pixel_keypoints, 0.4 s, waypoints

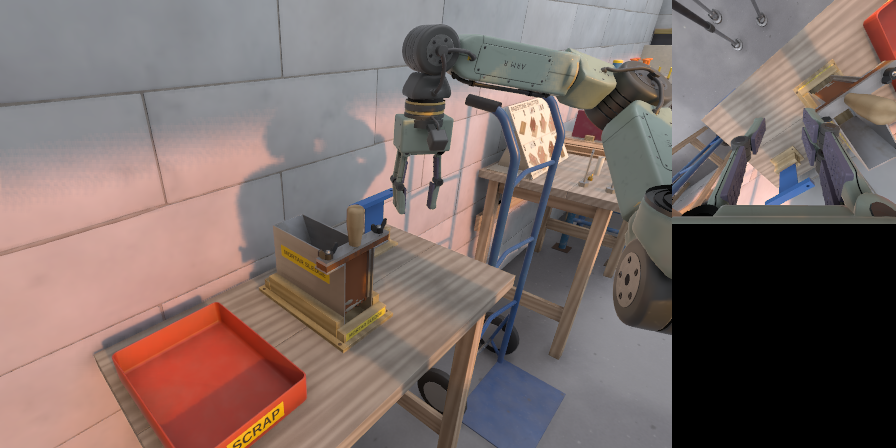R 144 -44 688, 1 89 45, -99 5 -9, 47. Base. Camera 527, 0 -89 -45

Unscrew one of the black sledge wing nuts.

R542377361553492356524484390 B500500500
